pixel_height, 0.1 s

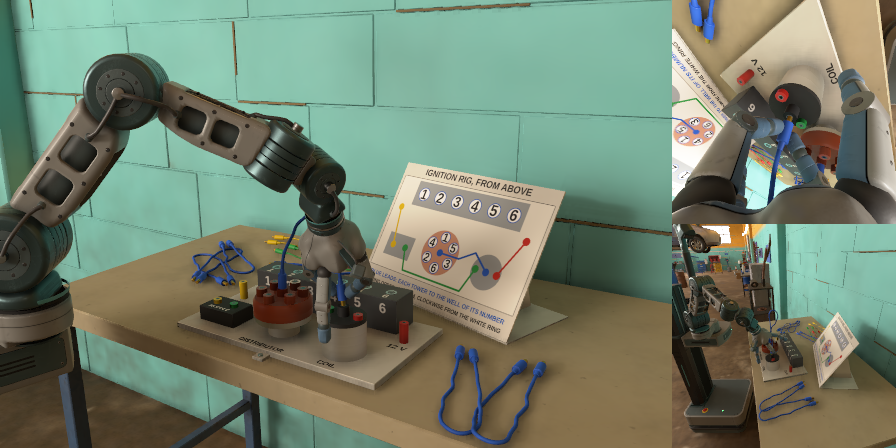R 1 412 1058, 14 87 47, -94 -3 33, 9, tips 0 -13 156, 98 0 156, 0 15 157, -98 0 156. Base. Camera 529, -1 27 96, 100 2 0

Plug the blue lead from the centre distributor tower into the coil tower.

R340289115500500501491t500518490i500500500m500471482r499500499 B500500500
